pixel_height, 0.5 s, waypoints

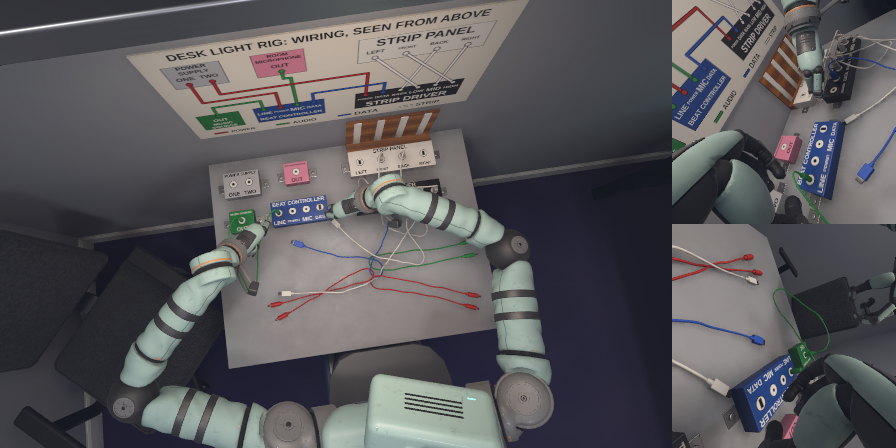R -2 1048 225, -11 94 32, -94 1 -35, 13, tips 15 21 90, 14 58 91, 6 37 62. L -194 975 126, 0 100 0, -45 0 -89, 11, tips 14 -23 91, 14 -57 91, 5 -36 62. Base. Camera 1150, -2 99 17, 100 2 0

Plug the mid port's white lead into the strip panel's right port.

R333217058517457511501t500500500i500500500m500500499 L259240175500500500499t501500500i500501500m500500500 B500500500
